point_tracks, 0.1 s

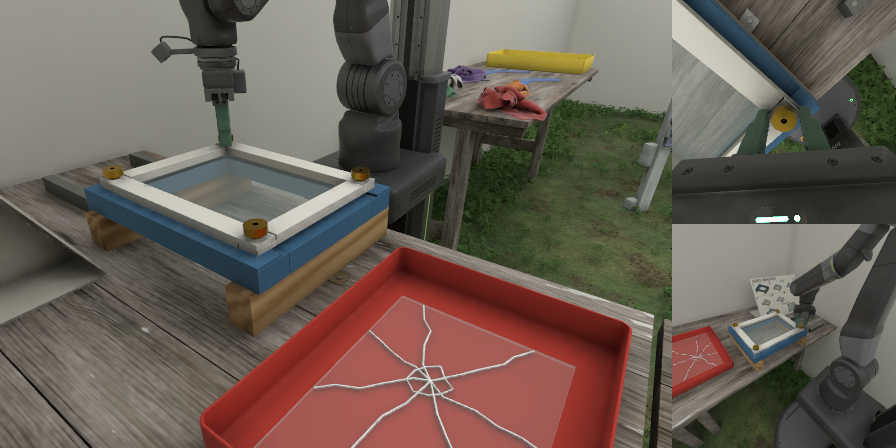R -202 -161 776, -1 89 46, -22 -45 86, 34. Base. Camera 336, 1 -89 -46
0: (216.4, 65.6, 0.721)
1: (224.3, 139.3, 0.753)
2: (224.5, 131.1, 0.800)
base: (0.000, 0.000, 0.000)

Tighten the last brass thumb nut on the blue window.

0: (216.6, 65.5, 0.721)
1: (232.3, 138.2, 0.759)
2: (217.2, 131.9, 0.794)
